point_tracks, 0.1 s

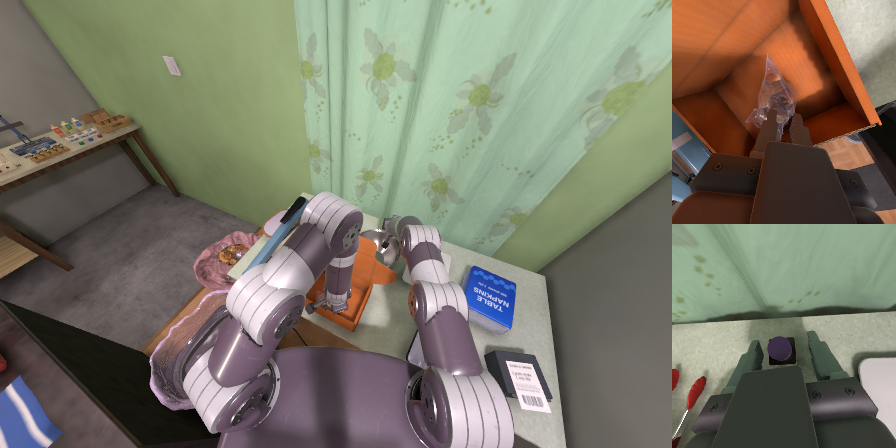R 273 5 1056, 24 -3 97, 94 25 -23, 65. L 0 275 797, -2 47 88, 30 85 -44, 22. Base. Head 5 48. Camera 1581, 0 -67 -75
0: (393.2, 225.1, 0.940)
1: (384.0, 221.9, 1.066)
2: (402.0, 226.4, 1.047)
10: (335.6, 294.0, 0.691)
11: (336.7, 306.1, 0.788)
12: (333.2, 294.5, 0.806)
base: (0.000, 0.000, 0.000)
head: (0.087, 0.838)

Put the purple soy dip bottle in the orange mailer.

0: (393.3, 224.9, 0.952)
1: (384.1, 222.1, 1.078)
2: (401.9, 226.6, 1.059)
10: (336.2, 287.9, 0.658)
11: (336.1, 300.8, 0.756)
12: (332.4, 288.8, 0.773)
